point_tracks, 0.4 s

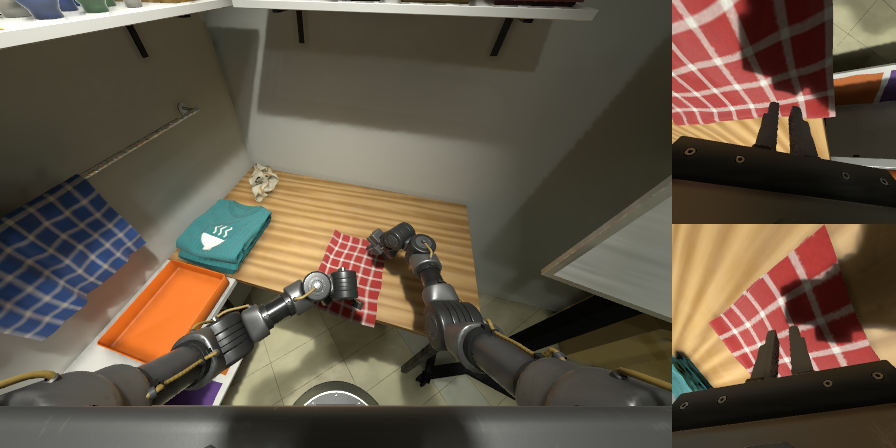R 143 104 912, -31 31 90, 69 73 -1, 14. L -32 233 795, -26 33 91, -73 55 -41, 14. Base. Head 0 49. Camera 806, 0 -66 -75
0: (385.2, 241.6, 0.804)
1: (367.1, 245.6, 0.912)
2: (372.9, 251.7, 0.911)
10: (334.7, 286.4, 0.686)
11: (322.2, 292.0, 0.788)
12: (329.4, 285.6, 0.802)
base: (0.000, 0.000, 0.000)
head: (0.000, 0.852)

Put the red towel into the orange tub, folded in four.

0: (383.5, 257.1, 0.759)
1: (365.7, 252.1, 0.872)
2: (371.6, 262.0, 0.873)
10: (322.0, 285.0, 0.680)
11: (316.7, 288.9, 0.790)
12: (325.3, 279.1, 0.801)
